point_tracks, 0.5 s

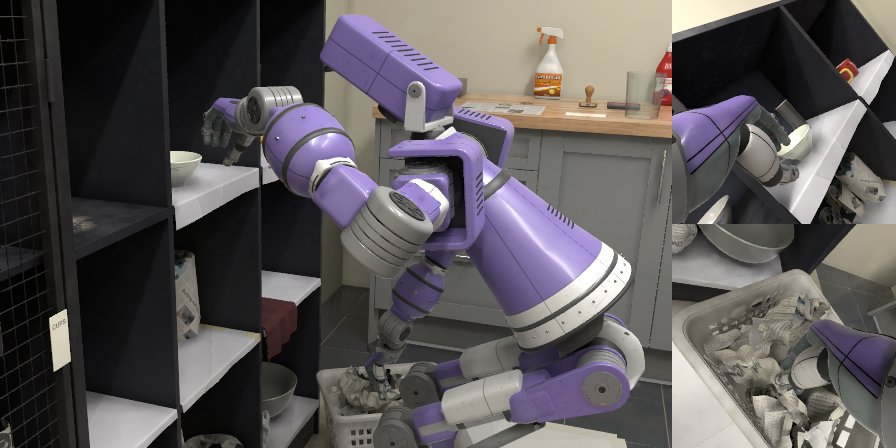R 124 461 2071, 19 98 6, -50 4 87, 0, tips 16 48 124, 23 56 127, 4 42 123, -12 47 122. L -194 -131 1355, -41 63 66, 34 77 -53, 30, tips 15 -24 125, 21 -69 126, 4 -69 125, -13 -69 122. Camera 1245, 2 -96 -27
0: (372.7, 351.1, 2.064)
1: (383.2, 395.0, 2.063)
2: (379.1, 393.9, 2.080)
3: (0.016, 0.048, 0.124)
4: (0.023, 0.056, 0.127)
5: (0.004, 0.042, 0.123)
6: (-0.012, 0.047, 0.122)
10: (247.0, 97.9, 1.276)
11: (228.3, 158.8, 1.342)
12: (220.7, 138.3, 1.368)
13: (0.015, -0.024, 0.125)
14: (0.021, -0.069, 0.126)
15: (0.004, -0.069, 0.125)
16: (-0.013, -0.069, 0.122)

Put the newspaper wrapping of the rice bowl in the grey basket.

0: (372.0, 371.4, 2.079)
1: (382.3, 414.9, 2.079)
2: (378.2, 413.5, 2.096)
3: (0.019, 0.078, 0.107)
4: (0.018, 0.028, 0.115)
5: (0.006, 0.038, 0.120)
6: (-0.012, 0.048, 0.122)
10: (246.9, 98.1, 1.276)
11: (228.3, 158.9, 1.342)
12: (220.7, 138.5, 1.368)
13: (0.015, -0.025, 0.124)
15: (0.004, -0.069, 0.126)
16: (-0.012, -0.069, 0.121)
